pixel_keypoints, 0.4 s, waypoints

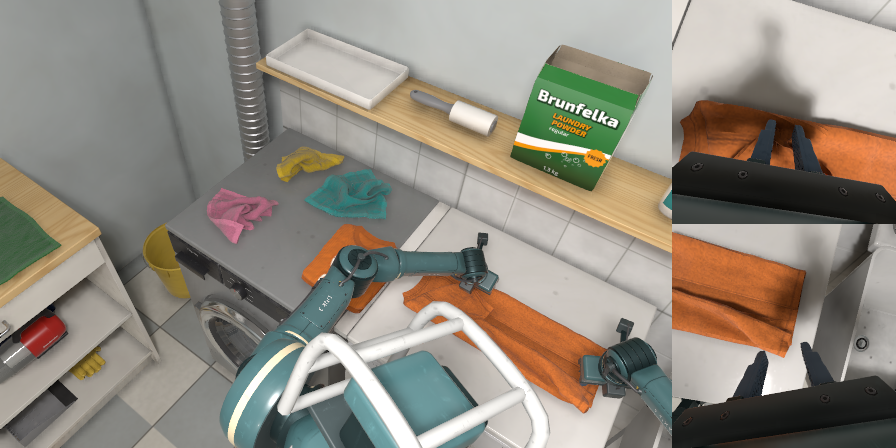R 547 328 1090, 17 45 88, 97 6 -22, 46. L 363 152 1366, 28 30 91, 80 45 -39, 24. Base. Camera 1998, 1 -66 -75

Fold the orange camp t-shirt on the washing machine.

R769726504739726510771747501 L653558460662579463646567463 B500500500
